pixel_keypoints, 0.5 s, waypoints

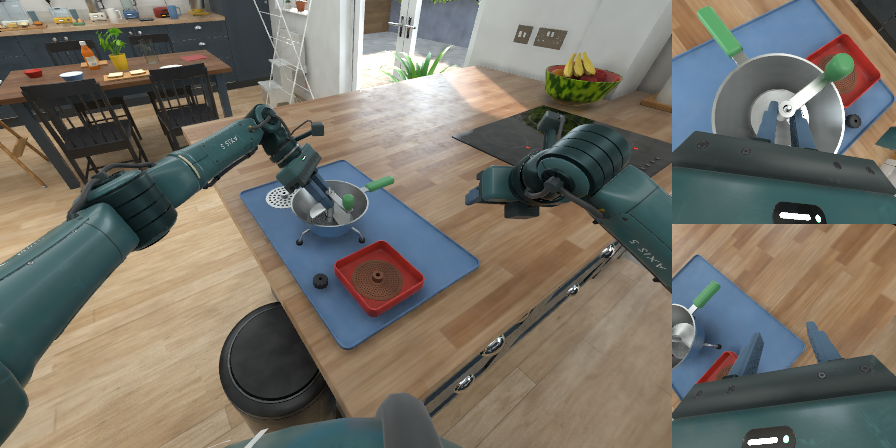R 277 -43 522, 7 11 99, 100 6 -7, 61. L -16 -54 654, 64 68 37, -26 64 -72, 18. Base. Head 11 41. Camera 486, 0 -75 -66

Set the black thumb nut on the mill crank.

R694437498630461498676465499 L455402499489474488495451511 B500500500
